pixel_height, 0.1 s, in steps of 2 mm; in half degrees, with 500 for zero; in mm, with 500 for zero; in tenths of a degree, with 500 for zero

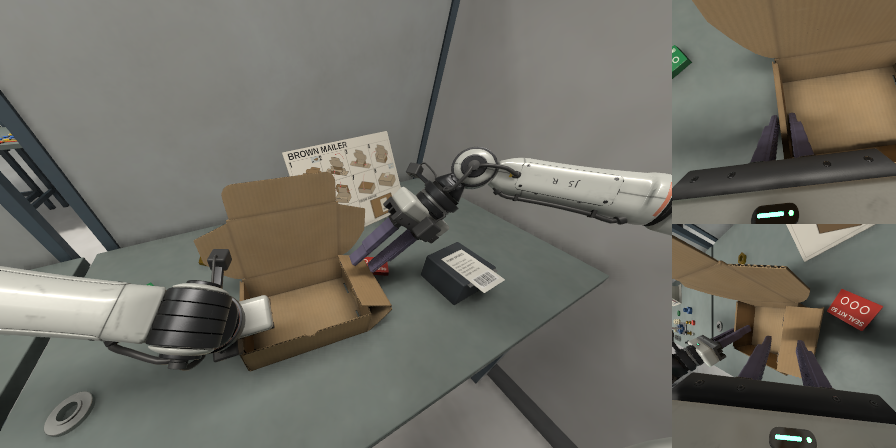R 62 344 336, -63 77 -6, 74 63 25, 46. L -182 440 243, -14 88 45, 95 -1 32, 20. Base. Camera 1277, 0 59 81, 100 0 0

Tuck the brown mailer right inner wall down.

R380264455499502510500 L246327418500500500500 B500500500
